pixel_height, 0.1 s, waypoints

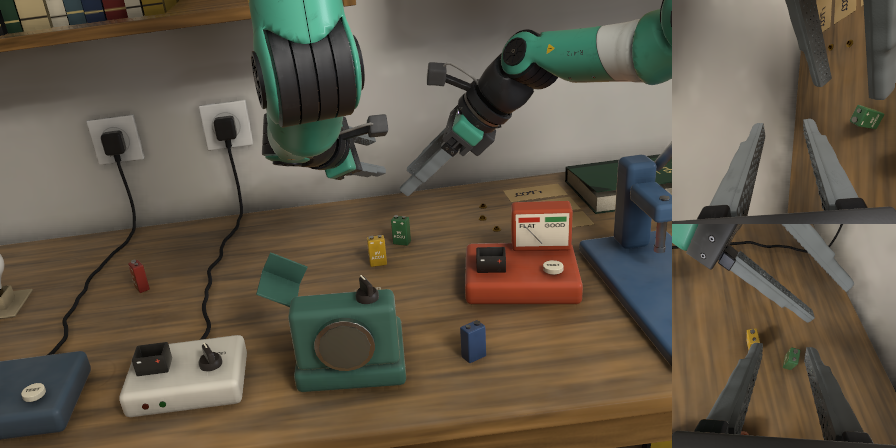R 67 391 935, -64 71 30, 28 -15 95, 44. L 12 369 985, 42 45 79, 20 80 -56, 40. Base. Camera 522, -5 44 90, 99 12 0

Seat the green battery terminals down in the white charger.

R423189097481515495500 L377147162496493475500 B501500500
